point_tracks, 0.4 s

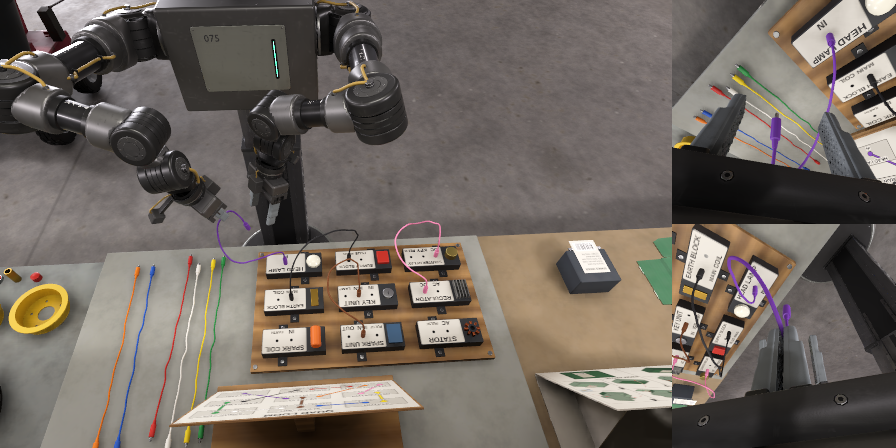R -266 -22 938, 24 35 90, -75 -52 41, 2. L -190 -34 1041, -24 74 63, 62 62 -48, 70. Base. Camera 1032, 0 -62 -79
0: (191.1, 191.5, 0.830)
1: (223.5, 215.9, 0.934)
2: (217.4, 210.9, 0.943)
10: (267.9, 171.5, 0.966)
11: (270.9, 220.3, 1.020)
12: (252.3, 199.4, 1.063)
base: (0.000, 0.000, 0.000)

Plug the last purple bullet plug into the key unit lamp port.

0: (191.1, 191.5, 0.830)
1: (223.2, 215.6, 0.934)
2: (217.6, 211.1, 0.942)
10: (262.7, 176.1, 0.963)
11: (263.9, 221.3, 1.024)
12: (250.9, 206.3, 1.055)
